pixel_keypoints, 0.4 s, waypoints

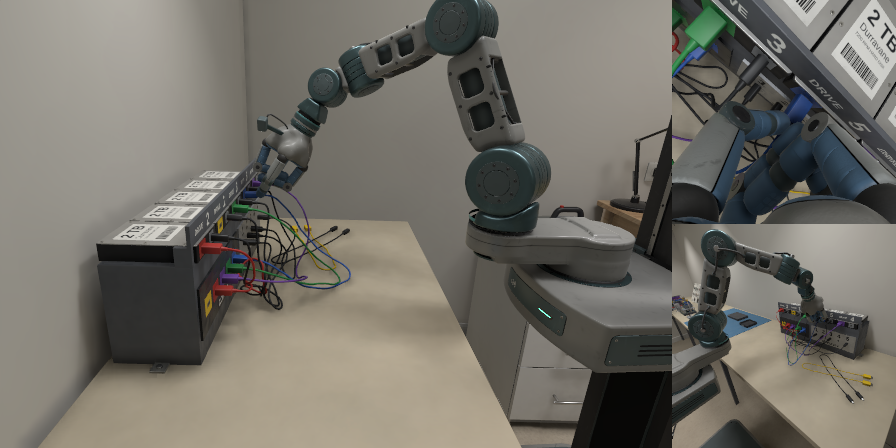R -163 -73 928, -56 79 25, 1 -29 96, 0, tips 0 -6 155, -23 0 95, 0 13 157, 16 0 125. Base. Camera 434, 3 -94 -33

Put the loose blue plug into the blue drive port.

R452384500421453499423450499t500511493i499500502m500483490r503500496 B500500500
